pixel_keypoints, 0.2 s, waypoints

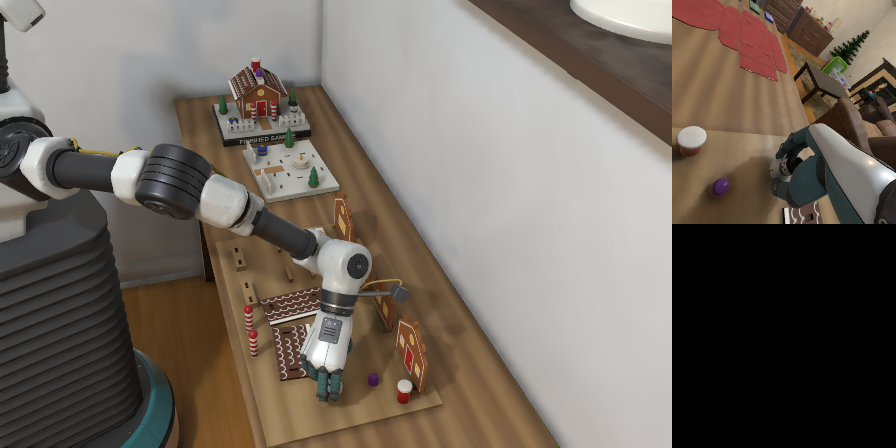R -4 284 1143, -3 80 61, -28 58 -77, 25, tips 15 26 124, 24 66 125, 6 66 125, -10 41 57, -21 40 52. Base. Camera 955, 3 -80 -60

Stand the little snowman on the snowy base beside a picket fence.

R500642494498704490495724499t501513496i499493498m500493498r500500500l500500500 B500500500
